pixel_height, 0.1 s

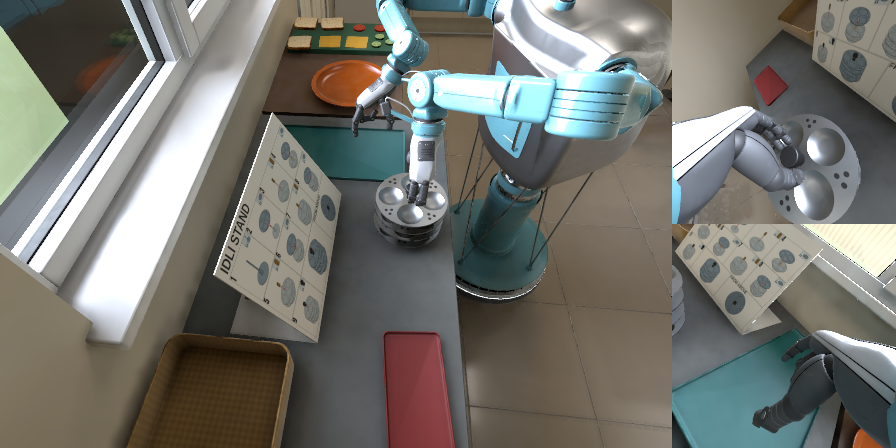R 74 704 858, 3 99 -17, -98 -1 -21, 52, tips 18 -4 123, 21 93 125, 6 34 76. L 153 660 595, 0 98 19, 0 -19 98, 40, tips 15 -19 124, 24 -74 125, 7 -75 125. Base. Camera 810, -3 80 60, 100 3 0

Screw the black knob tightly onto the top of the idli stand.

R370128106500500500499t500500500i500500500m500500500 L413187150500500500492t500495500i500504500m500504500 B500500500
